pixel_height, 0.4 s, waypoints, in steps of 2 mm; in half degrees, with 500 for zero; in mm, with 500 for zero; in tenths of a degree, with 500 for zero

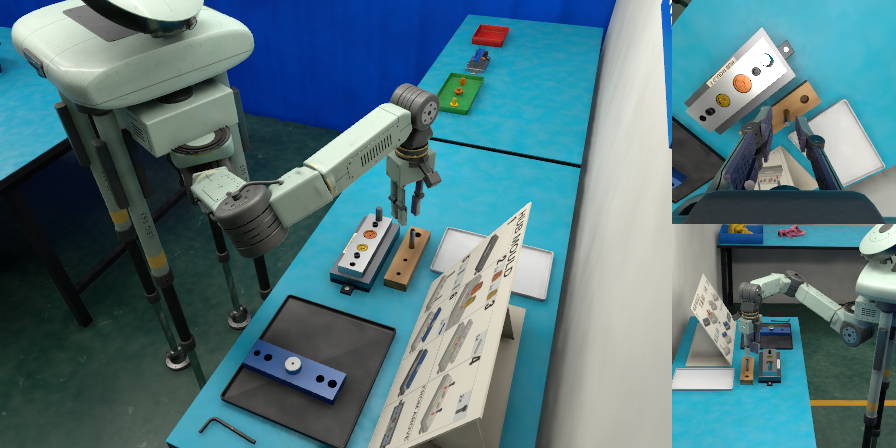R 121 700 848, 0 100 1, 88 0 47, 29. Base. Camera 1620, -3 65 76, 100 4 0

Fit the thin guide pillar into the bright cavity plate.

R413218453499496500500 B500500500
